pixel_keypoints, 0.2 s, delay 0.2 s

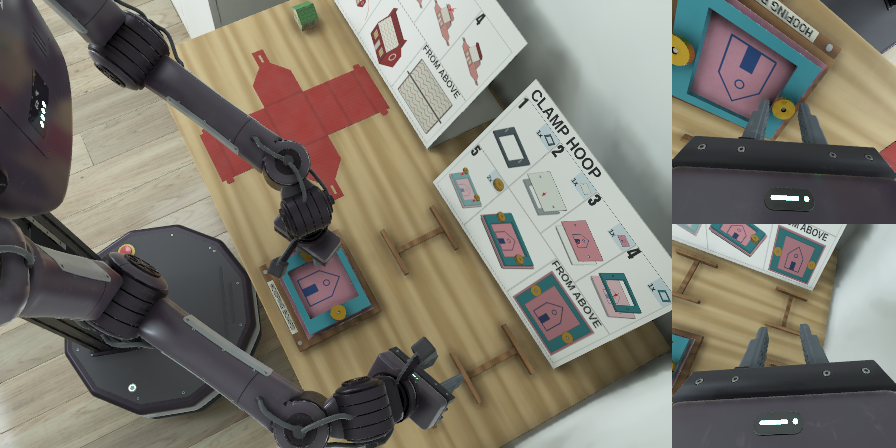R 161 223 933, 61 -4 79, 68 53 -50, 40. L -51 51 1142, -3 34 94, -80 -57 18, 37. Base. Camera 1134, 2 -35 -94

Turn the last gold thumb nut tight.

R563748500 L470506500467536496477543503 B500500500
